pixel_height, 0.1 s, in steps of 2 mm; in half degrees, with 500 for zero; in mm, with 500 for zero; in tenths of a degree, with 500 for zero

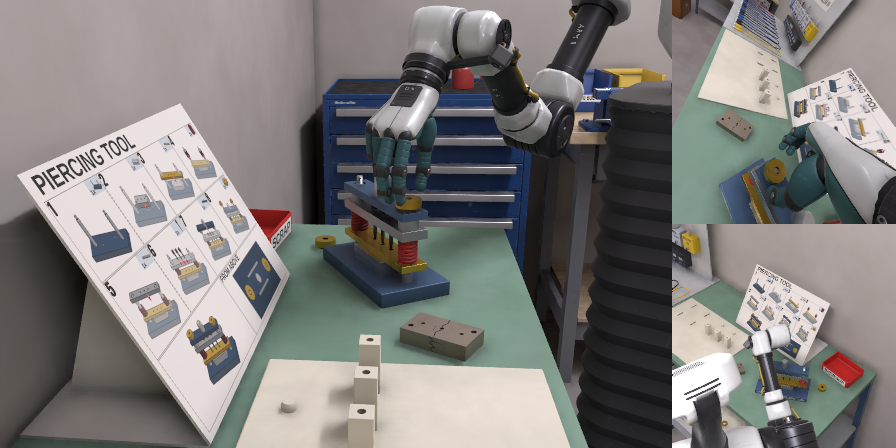R 94 244 887, 0 100 1, -58 0 -82, 54, tips 15 12 124, 24 82 126, 6 82 126, -10 40 66, -22 39 60. Base. Camera 1263, -1 31 95, 100 2 0

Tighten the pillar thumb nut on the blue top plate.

R407188509500458500499t500500500i500500500m500500500r500500500l501500499 B500500500
